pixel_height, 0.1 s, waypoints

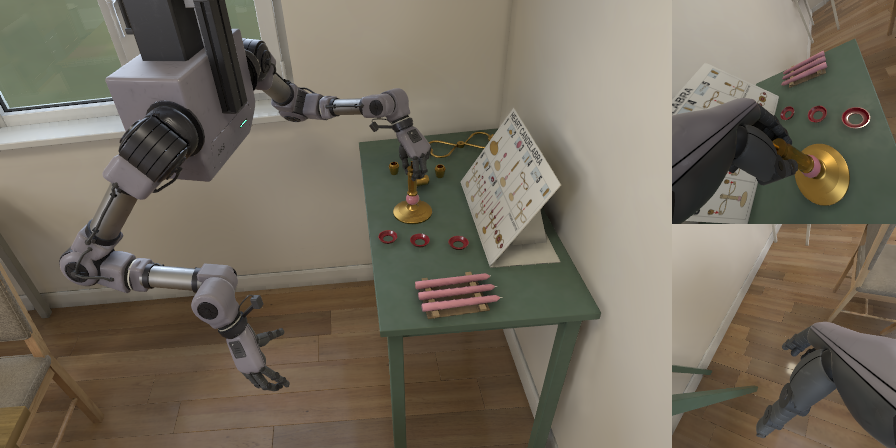R -226 963 737, 50 75 43, 2 49 -87, 96, tips 15 -12 123, 26 105 124, 5 106 125, -16 106 122, -40 102 103. L 142 884 1330, -1 100 2, -54 -2 84, 20, tips 15 -29 125, 22 -64 125, 5 -64 125, -12 -41 57, -28 -39 52. Base. Camera 1033, -6 62 78, 99 10 0

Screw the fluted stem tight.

R280357070499501501500t500500500i500500500r500500500 L411173150498589501486t500488497i500506499m500504498r500499499l500499499 B500500500
